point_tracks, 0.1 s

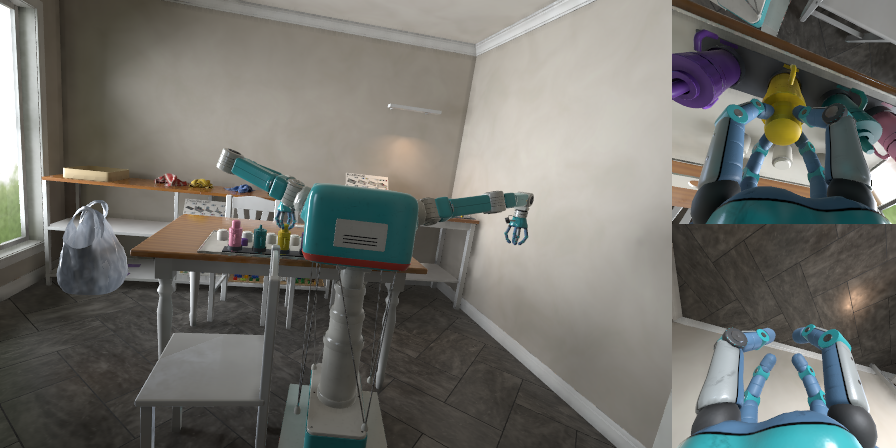R 880 88 1762, -12 98 18, 31 -13 94, 31, tips 0 -22 123, 22 0 123, 0 22 123, -22 0 123. L -247 13 1728, -11 97 21, -29 17 -94, 31, tips 0 22 121, 23 0 122, 0 -23 122, -22 0 122. Base. Camera 509, 12 -98 -19
0: (518.9, 217.1, 1.741)
1: (514.4, 241.9, 1.738)
2: (512.8, 240.0, 1.786)
3: (0.000, -0.022, 0.123)
4: (0.022, 0.000, 0.123)
5: (0.000, 0.022, 0.123)
6: (-0.022, 0.000, 0.123)
10: (286.1, 201.2, 1.703)
11: (281.7, 226.6, 1.704)
12: (286.2, 224.7, 1.752)
13: (0.000, 0.022, 0.121)
14: (0.023, 0.000, 0.122)
15: (0.000, -0.023, 0.122)
16: (-0.022, 0.000, 0.122)
base: (0.000, 0.000, 0.000)

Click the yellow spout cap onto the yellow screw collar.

0: (518.6, 216.9, 1.742)
1: (514.2, 241.7, 1.739)
2: (512.5, 239.8, 1.787)
10: (286.0, 201.2, 1.704)
11: (282.3, 226.3, 1.711)
12: (285.4, 225.1, 1.745)
13: (0.000, -0.007, 0.103)
14: (-0.018, -0.002, 0.091)
15: (0.000, 0.017, 0.091)
16: (0.019, -0.002, 0.091)
